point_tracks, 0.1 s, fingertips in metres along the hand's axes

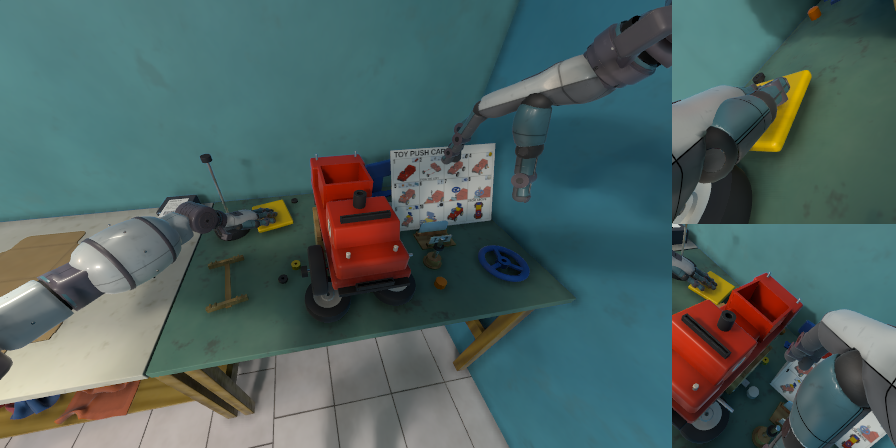R 255 -93 389, 0 75 66, -40 -60 69, 119, tips 21 -14 152, 30 130 154, 6 130 155. L -315 54 869, 6 66 75, -46 69 -56, 35, tips 72 -128 92, 37 -178 120, 6 -188 127. Base. Head -9 41. Camera 1412, 0 -75 -66
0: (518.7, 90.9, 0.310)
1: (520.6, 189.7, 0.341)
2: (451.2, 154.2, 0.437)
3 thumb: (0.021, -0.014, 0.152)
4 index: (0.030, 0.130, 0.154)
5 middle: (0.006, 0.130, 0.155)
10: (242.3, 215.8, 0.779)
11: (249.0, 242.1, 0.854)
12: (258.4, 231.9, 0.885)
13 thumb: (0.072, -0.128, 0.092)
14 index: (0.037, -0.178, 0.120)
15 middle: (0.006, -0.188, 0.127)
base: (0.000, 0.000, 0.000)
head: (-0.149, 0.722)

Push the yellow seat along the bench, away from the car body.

0: (517.0, 91.3, 0.313)
1: (519.2, 189.3, 0.343)
2: (450.4, 154.2, 0.440)
10: (247.0, 213.8, 0.810)
11: (254.6, 238.0, 0.889)
12: (260.4, 230.6, 0.912)
15 middle: (0.003, -0.179, 0.136)
head: (-0.152, 0.720)
